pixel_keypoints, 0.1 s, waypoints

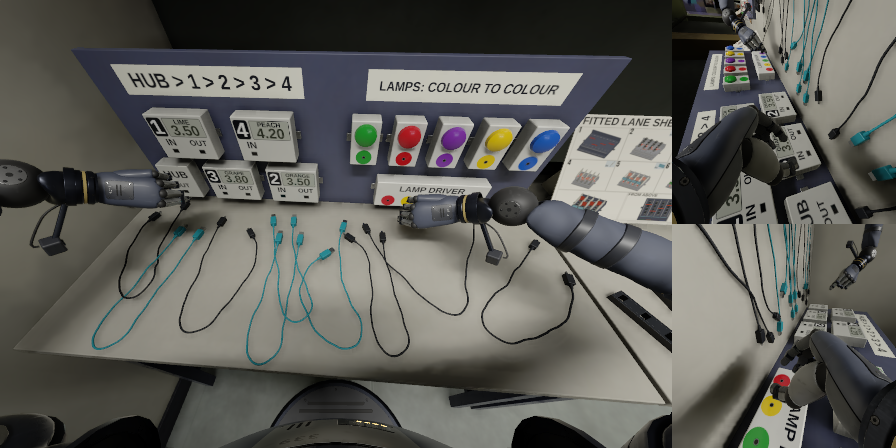R 196 -20 594, -15 -10 98, -98 15 -13, 18, tips 15 24 124, 15 70 125, 6 44 74, -10 40 66, -22 39 60. L -382 -61 534, 5 -11 99, -100 -5 5, 17, tips 15 -24 124, 15 -70 125, 6 -43 74, -10 -40 66, -21 -40 59. Base. Head 0 48. Camera 1325, 0 -67 -74

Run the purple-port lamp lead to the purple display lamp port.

R577496518558490513548493512t500500500i500500500m500500499r500500500l500500498 L290459498334460498346461498i501501500m500500500r500500500l499500500 B500500500 E499498
